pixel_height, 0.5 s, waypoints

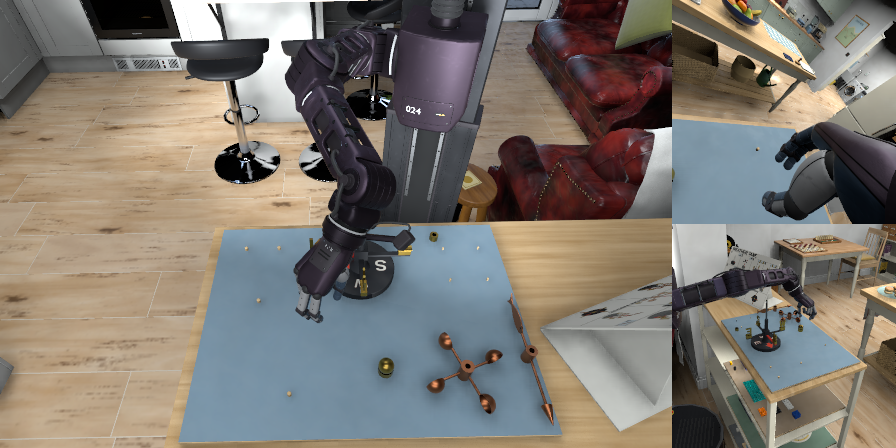R -22 567 342, 0 100 0, -70 0 -71, 33, tips 13 16 104, 20 62 106, 5 62 105, -8 34 55, -18 33 50. Base. Camera 721, -1 74 67, 100 1 0

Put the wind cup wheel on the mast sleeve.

R325303155500500500501t500500500i500501500l500500500 B500500549
